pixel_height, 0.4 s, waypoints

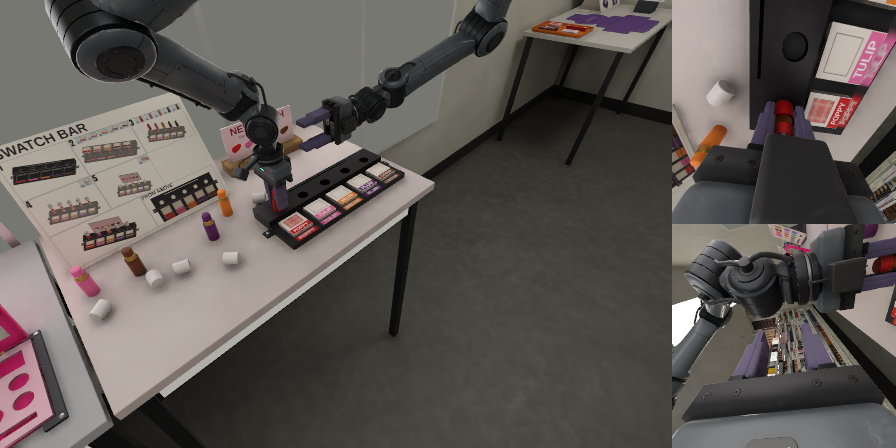R -82 364 696, -73 0 -69, 0 100 0, 46. L -169 543 692, 0 100 0, 67 0 -74, 26. Base. Camera 598, -3 67 74, 100 4 0

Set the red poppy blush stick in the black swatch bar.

R304134235 L277201051500500500519 B500500500
